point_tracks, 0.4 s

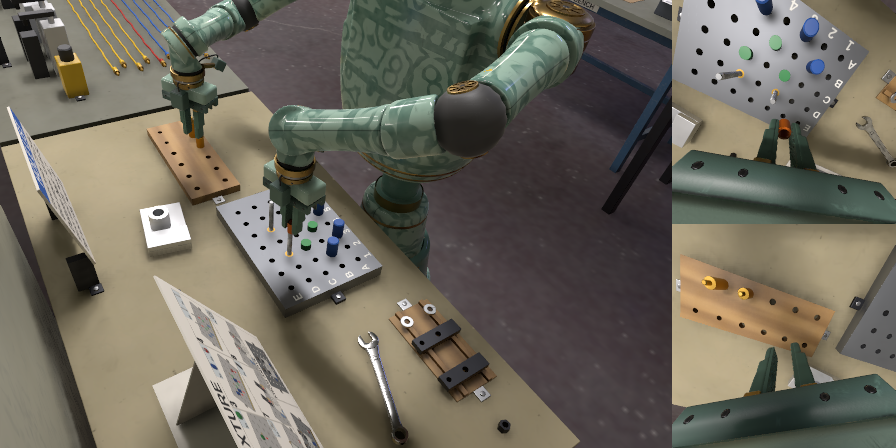R -322 -212 1158, -11 71 69, 90 37 -23, 20. L -83 0 964, -9 72 69, 75 51 -43, 16. Base. Camera 1681, 10 -71 -69
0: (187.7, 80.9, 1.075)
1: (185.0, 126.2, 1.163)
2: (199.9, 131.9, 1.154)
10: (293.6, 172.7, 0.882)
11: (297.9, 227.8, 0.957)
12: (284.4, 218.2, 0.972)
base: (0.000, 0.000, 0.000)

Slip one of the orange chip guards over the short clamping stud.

0: (187.7, 80.9, 1.075)
1: (184.9, 126.2, 1.163)
2: (199.9, 131.9, 1.153)
10: (289.0, 171.3, 0.918)
11: (292.0, 223.4, 0.994)
12: (282.0, 216.1, 1.006)
